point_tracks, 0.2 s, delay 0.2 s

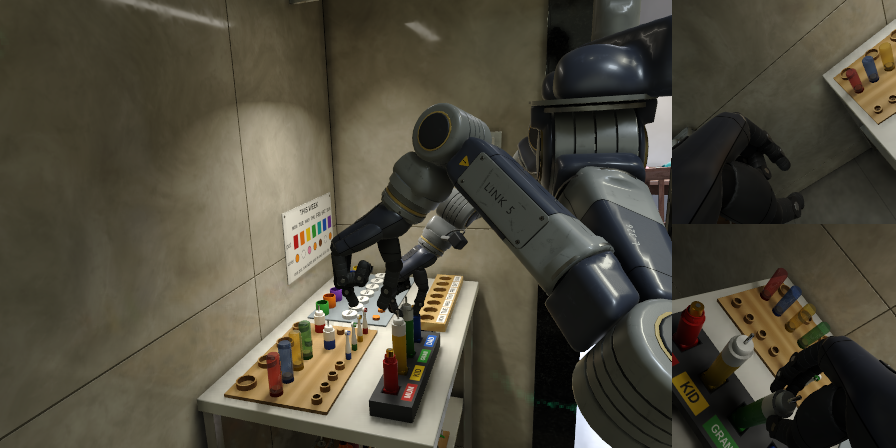R 149 182 1000, 6 97 22, -100 6 -1, 19, tips 14 29 124, 24 63 125, 6 64 125, -10 42 56, -22 42 51. L 42 99 634, 6 97 22, 93 3 -37, 14, tips 15 -27 124, 15 -67 126, 6 -44 74, -10 -40 66, -21 -39 60. Base. Camera 545, -6 -97 -23
0: (404.1, 254.8, 0.974)
1: (414.9, 308.8, 1.000)
2: (396.5, 310.1, 0.999)
3: (0.014, 0.029, 0.124)
4: (0.024, 0.063, 0.125)
5: (0.006, 0.064, 0.125)
6: (-0.010, 0.042, 0.056)
7: (-0.022, 0.042, 0.051)
10: (362.5, 209.3, 0.607)
11: (378.8, 298.5, 0.628)
12: (354.7, 296.2, 0.640)
13: (0.015, -0.027, 0.124)
14: (0.015, -0.067, 0.126)
15: (0.006, -0.044, 0.074)
16: (-0.010, -0.040, 0.066)
17: (-0.021, -0.039, 0.060)
base: (0.000, 0.000, 0.000)

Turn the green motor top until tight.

0: (403.6, 255.2, 0.972)
1: (410.6, 310.5, 0.994)
2: (400.2, 308.9, 1.005)
3: (0.018, 0.056, 0.113)
4: (0.021, 0.048, 0.120)
5: (0.005, 0.049, 0.119)
6: (-0.010, 0.043, 0.056)
7: (-0.021, 0.041, 0.051)
10: (362.0, 209.8, 0.606)
11: (378.3, 299.0, 0.627)
12: (354.2, 296.7, 0.640)
13: (0.015, -0.026, 0.124)
